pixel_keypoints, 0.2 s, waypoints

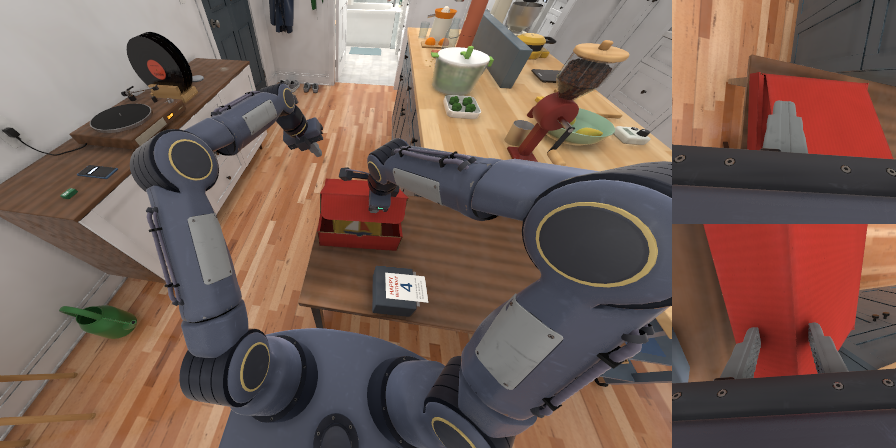R 111 -68 649, 3 23 97, 8 -97 23, 48. L -61 -239 748, 39 28 88, 92 -16 -35, 0. Base. Camera 688, 0 -61 -80

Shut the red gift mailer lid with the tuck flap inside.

R544438502537478503538449500 L473362529495394523486397527 B500500500
